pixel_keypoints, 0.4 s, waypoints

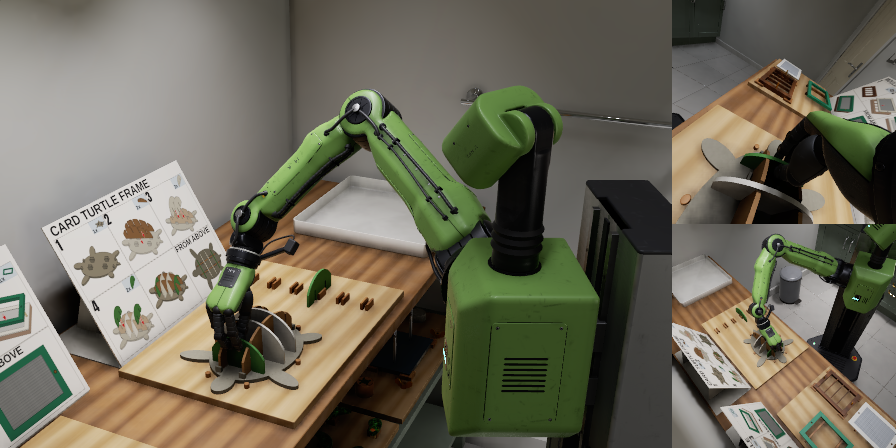R -181 214 1499, 4 93 37, -48 34 -81, 2, tips 15 37 124, 24 53 125, 7 55 125, -10 43 56. Base. Camera 872, 0 -92 -40

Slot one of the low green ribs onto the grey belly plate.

R395585501406667504395680497t500494500i500509500m500507500r500498504 B500500500
